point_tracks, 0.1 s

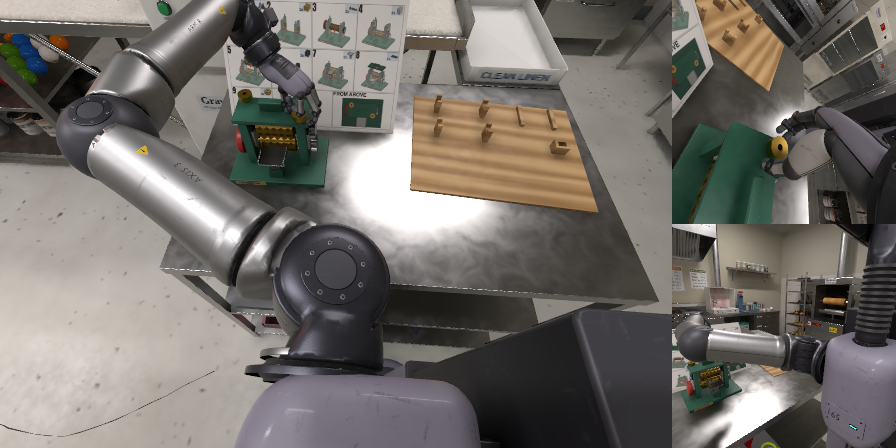R -71 -218 600, -1 50 87, 87 42 -24, 39, tips 12 13 104, 20 65 105, 5 65 105, -8 34 55. Base. Head -86 60. Camera 571, 0 -50 -87
0: (292.4, 52.6, 0.496)
1: (286.8, 107.5, 0.607)
2: (312.1, 117.6, 0.593)
3: (0.012, 0.013, 0.104)
4: (0.020, 0.065, 0.105)
5: (0.005, 0.065, 0.105)
6: (-0.008, 0.034, 0.055)
base: (0.000, 0.000, 0.000)
head: (-1.498, 1.048)

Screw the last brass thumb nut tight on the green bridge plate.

0: (291.7, 52.9, 0.495)
1: (283.9, 113.2, 0.598)
2: (313.8, 112.2, 0.600)
5: (0.004, 0.065, 0.105)
6: (-0.008, 0.034, 0.056)
